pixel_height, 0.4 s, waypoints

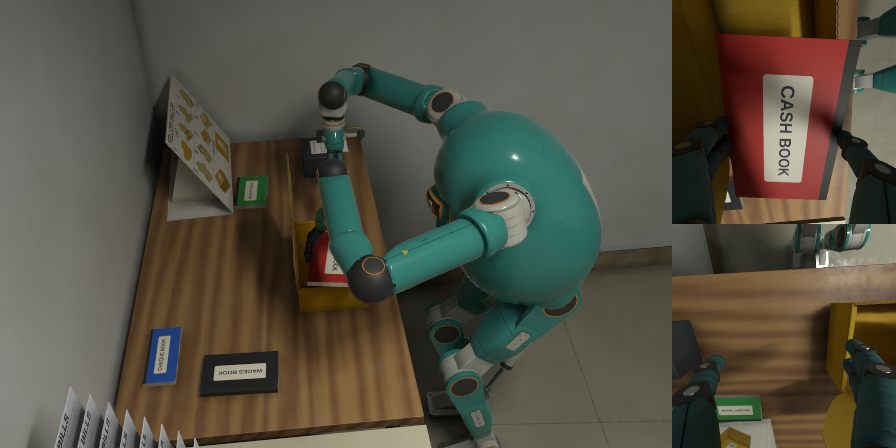R -32 1076 1589, 0 100 -1, 9 -1 -100, 126, tips 0 -75 145, 12 74 146, -12 74 147. L -29 1105 1275, 0 100 -1, 100 0 -9, 113, tips 0 66 146, 12 -65 148, -12 -64 148. Base. Camera 1238, -2 62 78, 100 3 0

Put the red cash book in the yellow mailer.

R334171162500500500500t500500500m500500500 L330248095501481501485t500461501i500531502m500531502 B500500500
